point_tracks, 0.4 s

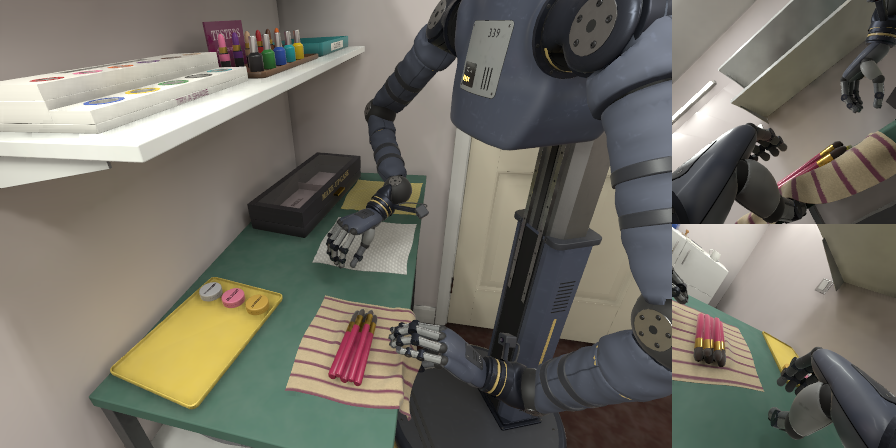R 27 89 842, -33 93 16, -69 -12 -71, 29, tips 15 24 125, 21 69 125, 4 69 125, -13 69 122, -27 71 109. L 128 233 664, -88 22 43, 39 84 37, 69, tips 15 -5 125, 21 -89 126, 4 -90 125, -13 -90 121, -28 -91 109. Base. Camera 1021, -6 -86 -50
0: (363.7, 213.3, 0.822)
1: (353.2, 261.4, 0.859)
2: (339.2, 260.5, 0.824)
3: (0.015, 0.024, 0.125)
4: (0.021, 0.069, 0.125)
5: (0.004, 0.069, 0.125)
6: (-0.013, 0.069, 0.122)
7: (-0.027, 0.071, 0.109)
10: (471.0, 343.2, 0.613)
11: (411.4, 365.0, 0.681)
12: (395.9, 330.7, 0.648)
13: (0.015, -0.005, 0.125)
14: (0.021, -0.089, 0.126)
15: (0.004, -0.090, 0.125)
16: (-0.013, -0.090, 0.121)
17: (-0.028, -0.091, 0.109)
base: (0.000, 0.000, 0.000)

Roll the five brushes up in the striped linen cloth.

0: (363.8, 213.3, 0.822)
1: (353.3, 261.4, 0.860)
2: (339.1, 260.5, 0.824)
3: (0.015, 0.024, 0.124)
4: (0.021, 0.068, 0.125)
10: (473.8, 338.6, 0.606)
11: (414.5, 362.2, 0.674)
12: (397.7, 327.7, 0.642)
17: (-0.027, -0.090, 0.109)
